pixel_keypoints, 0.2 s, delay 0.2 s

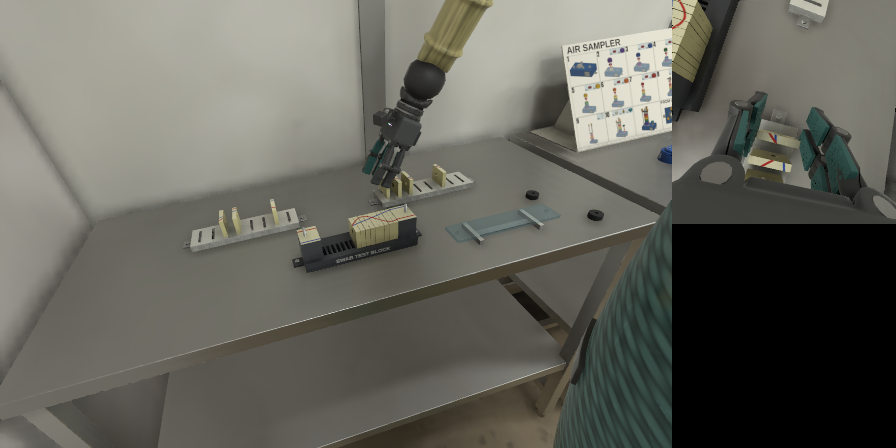R 103 -123 822, -38 82 42, -26 -53 81, 51. Base. Camera 457, -10 -82 -57

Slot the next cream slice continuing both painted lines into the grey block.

R560319423541403431532388426 B500500500
